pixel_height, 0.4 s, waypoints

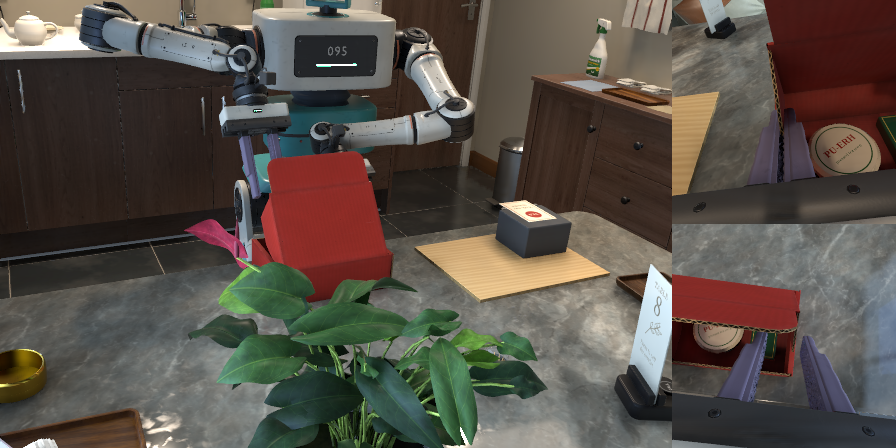R -105 473 1227, 24 83 -50, -91 1 -41, 39. L 95 556 1274, 39 44 -81, -90 -1 -44, 2. Base. Camera 660, 2 40 92, 100 -5 0

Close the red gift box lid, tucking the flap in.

R282149254504499503516 L367224104500500500498 B500500500
